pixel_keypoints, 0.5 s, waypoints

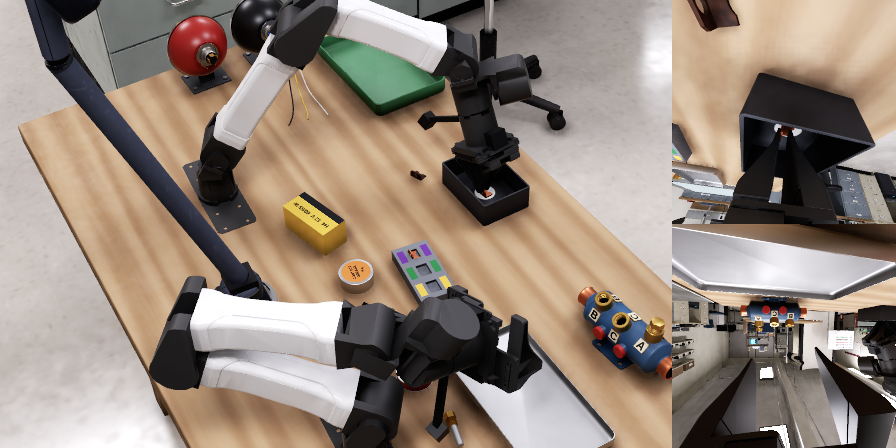R 236 174 1491, 77 -20 60, -63 -32 71, 75. L 243 -65 1873, 29 88 37, 84 -42 35, 10. Camera 2148, -8 -72 -69

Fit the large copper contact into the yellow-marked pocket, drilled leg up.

L624341499648434499636444500
